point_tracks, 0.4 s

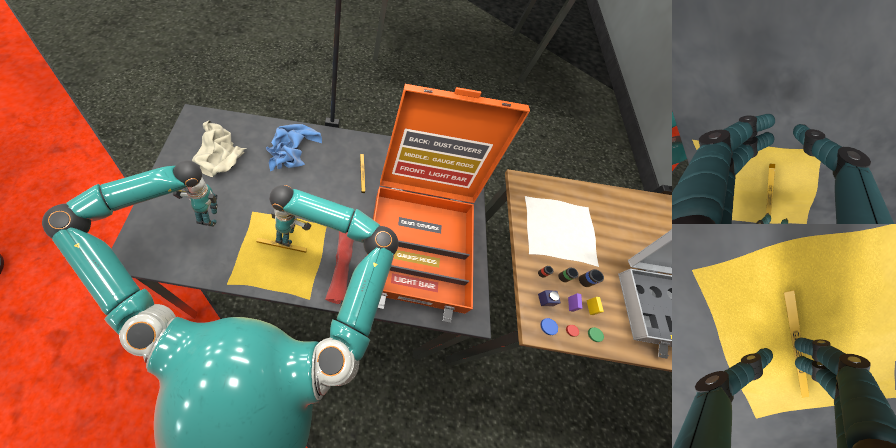R -160 37 1169, -5 47 88, -33 83 -46, 24, tips 0 -21 146, 12 20 147, -12 20 147. L -411 -28 1145, -4 46 89, 16 -87 46, 20, tips 0 19 146, 12 -18 146, -12 -18 147. Base. Camera 1124, 5 -46 -89
0: (284.9, 216.8, 1.063)
1: (290.2, 228.6, 1.179)
2: (285.2, 239.5, 1.159)
3: (0.000, -0.021, 0.146)
4: (0.012, 0.020, 0.147)
5: (-0.012, 0.020, 0.147)
10: (199.8, 195.2, 1.038)
11: (212.9, 209.3, 1.154)
12: (209.0, 219.7, 1.136)
13: (0.000, 0.019, 0.146)
14: (0.012, -0.018, 0.146)
15: (-0.012, -0.018, 0.147)
base: (0.000, 0.000, 0.000)

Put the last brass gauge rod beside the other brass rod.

0: (296.6, 209.0, 1.059)
1: (301.7, 222.0, 1.174)
2: (294.8, 231.9, 1.155)
5: (-0.012, 0.020, 0.146)
10: (199.8, 195.2, 1.039)
11: (212.9, 209.3, 1.154)
12: (209.0, 219.7, 1.136)
13: (0.000, 0.020, 0.146)
15: (-0.012, -0.018, 0.146)
